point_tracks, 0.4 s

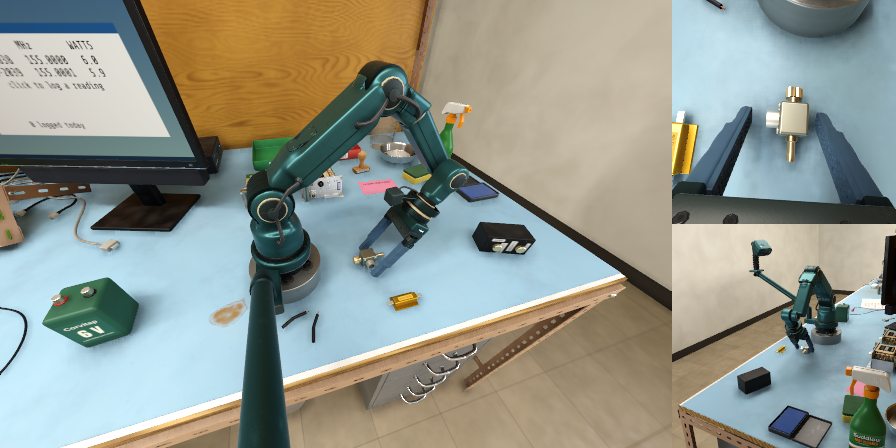R 78 77 504, -55 71 43, -26 -64 73, 64. Camera 414, 0 -75 -66
0: (406.3, 219.0, 0.452)
1: (376.9, 272.3, 0.473)
2: (363.0, 244.2, 0.535)

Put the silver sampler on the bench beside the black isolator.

0: (407.8, 216.4, 0.449)
1: (372.3, 258.7, 0.493)
2: (369.0, 252.0, 0.508)
